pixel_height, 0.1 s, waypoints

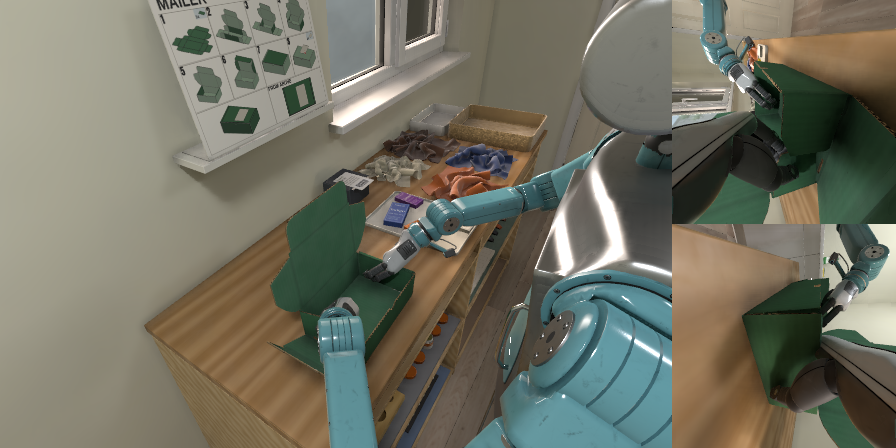R 61 660 714, -59 73 35, -58 -8 -81, 4, tips 16 40 123, 21 58 124, 5 60 124. L -61 630 530, -56 72 40, -57 1 -82, 3, tips 15 -36 124, 20 -55 125, 3 -54 124. Base. Camera 686, -3 58 82, 100 6 0

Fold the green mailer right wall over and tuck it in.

R374275012504500503496t501524488i499490496m499494497 L317314093486501472522t500513500i500486500m500487501 B500500500
